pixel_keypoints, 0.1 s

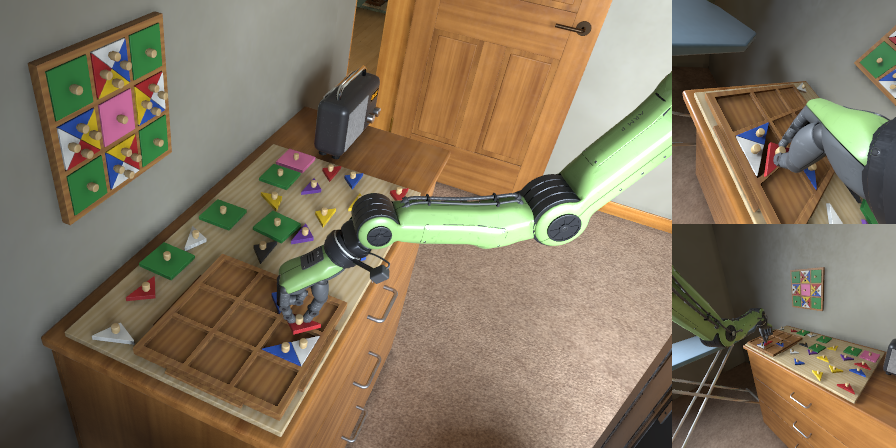R -62 156 986, -11 78 62, -98 0 -17, 3, tips 15 33 124, 16 59 126, 7 43 72, -10 40 64. Base. Camera 802, 11 -78 -61

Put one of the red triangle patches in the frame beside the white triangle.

R468559501467637500457638501t500503499i500498499m500500500r500500500 B500500500
